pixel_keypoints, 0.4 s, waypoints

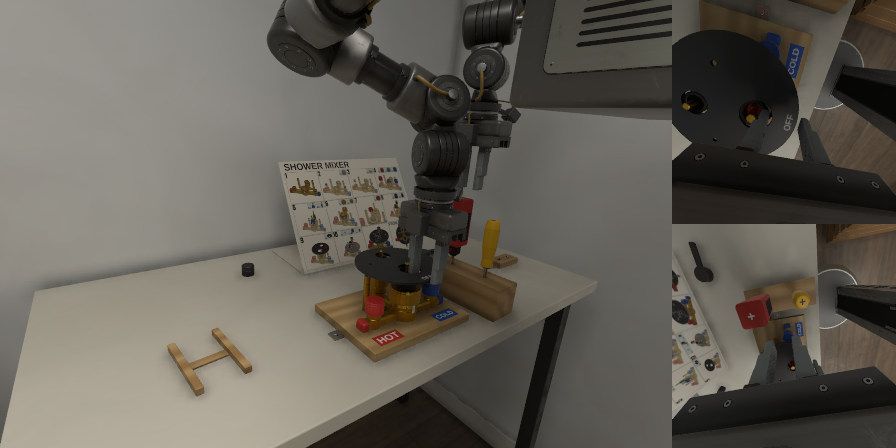R 270 -83 722, -4 96 28, 62 24 -75, 23. L 160 85 643, -4 96 28, 57 25 -78, 41. Base. Camera 386, 4 -96 -29

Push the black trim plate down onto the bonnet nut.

R641345501 L595458492604567491572549495 B500500500
